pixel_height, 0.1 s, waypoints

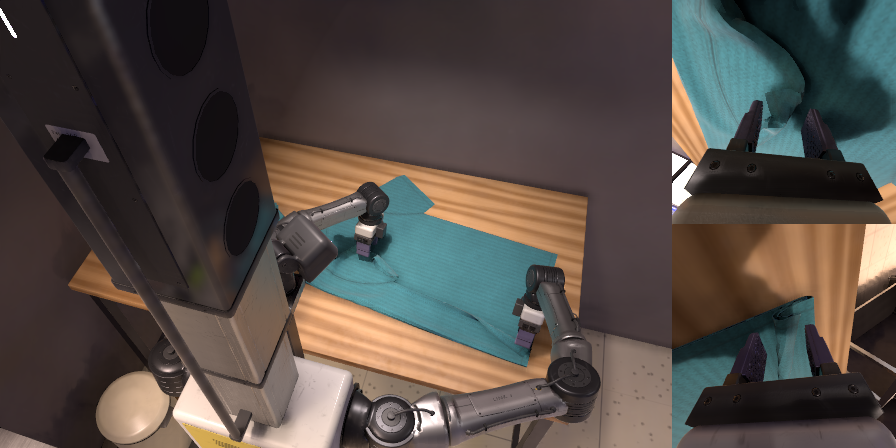R 404 1404 686, -19 89 -42, -38 -46 -80, 49. L 3 1401 990, -11 97 -23, 41 25 88, 50. Base. Camera 1450, -5 79 61, 100 6 0

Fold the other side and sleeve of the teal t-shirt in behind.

R528325070506500497500 L367237074512500494500
